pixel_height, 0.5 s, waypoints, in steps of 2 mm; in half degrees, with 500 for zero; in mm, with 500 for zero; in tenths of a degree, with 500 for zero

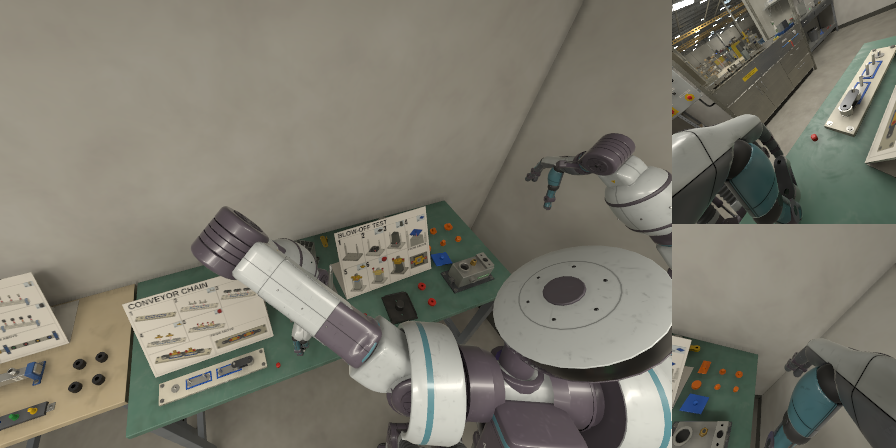R 697 672 793, 0 100 0, 6 0 100, 119, tips 21 -14 152, 30 130 154, 6 130 155. L -103 1088 450, 0 100 1, 14 -1 99, 49, tips 21 -10 153, 21 -104 155, 8 -56 78. Base. Camera 2012, 1 73 68, 100 -1 0

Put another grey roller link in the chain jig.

R538189670500500500500 L254346489499564501485t501478498i502521498m500500500 B500500500
